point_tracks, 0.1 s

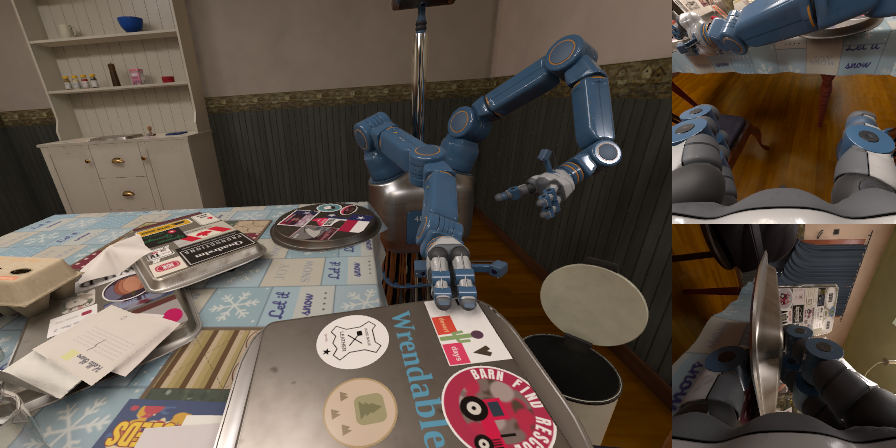R 159 103 425, -20 38 -90, -13 -92 -36, 0, tips 0 -15 114, 15 4 118, -15 4 117. L 455 -55 771, -87 49 -5, -20 -24 95, 115, tips 0 72 116, 15 -71 117, -15 -71 117. Camera 1092, -6 -92 -38
0: (443.4, 257.0, 0.533)
1: (453.3, 305.9, 0.428)
2: (453.5, 293.4, 0.421)
3: (0.000, -0.015, 0.114)
4: (0.015, 0.004, 0.118)
5: (-0.015, 0.004, 0.117)
10: (563.0, 176.5, 0.778)
11: (502.7, 195.9, 0.835)
12: (545.0, 205.8, 0.707)
13: (0.000, 0.072, 0.116)
14: (0.015, -0.071, 0.117)
15: (-0.015, -0.071, 0.117)

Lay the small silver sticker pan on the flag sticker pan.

0: (436.9, 258.9, 0.531)
1: (454.0, 308.7, 0.425)
2: (454.0, 296.1, 0.417)
3: (0.000, -0.001, 0.105)
4: (0.015, -0.005, 0.111)
5: (-0.015, -0.006, 0.111)
10: (563.0, 176.3, 0.778)
11: (502.7, 195.7, 0.835)
12: (544.9, 205.5, 0.707)
